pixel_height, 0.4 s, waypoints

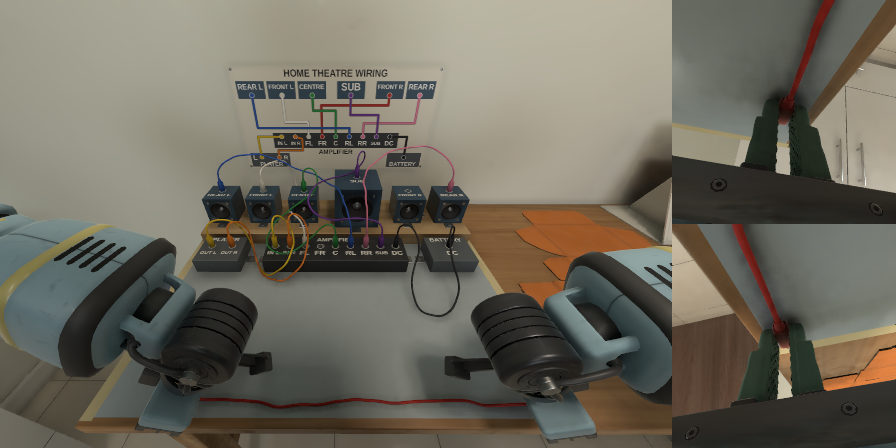R 303 413 126, 56 83 0, 0 0 100, 11. L -243 413 133, -57 82 0, 0 0 -100, 11. Base. Head 0 37. Camera 429, 0 60 80, 100 0 0

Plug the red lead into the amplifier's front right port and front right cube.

R549395032502503504489 L166393026502497497489
